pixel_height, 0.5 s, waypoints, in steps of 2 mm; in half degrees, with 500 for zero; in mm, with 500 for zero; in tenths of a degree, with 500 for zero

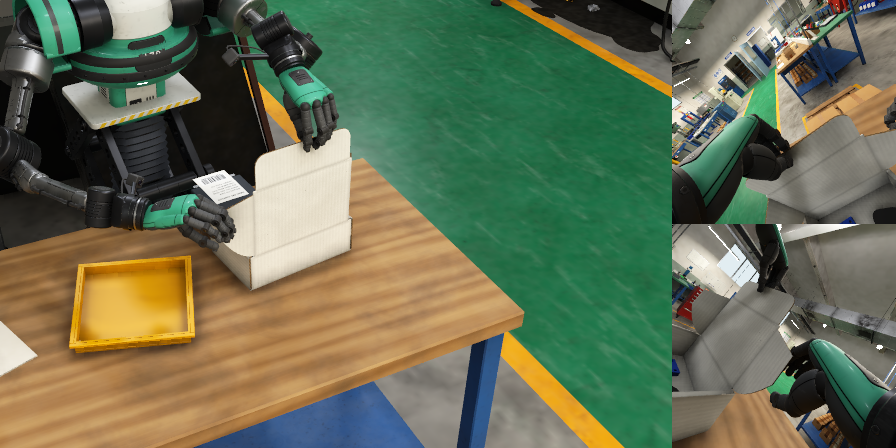R -189 966 1327, 74 67 -9, 66 -75 -9, 33, tips 15 23 125, 21 71 125, 4 71 125, -12 72 121, -28 74 109. L -33 830 1438, 14 97 -21, -52 26 81, 0, tips 15 -41 124, 21 -53 125, 1 -52 125, -12 -53 122, -28 -54 109. Base. Camera 1973, 1 57 82, 100 -2 0

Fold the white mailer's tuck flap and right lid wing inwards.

R216217503500511500499t500499499i500500500l500500500 L306142571500499500500t507457473i498521489m504514492r501508497l500501500 B501500500
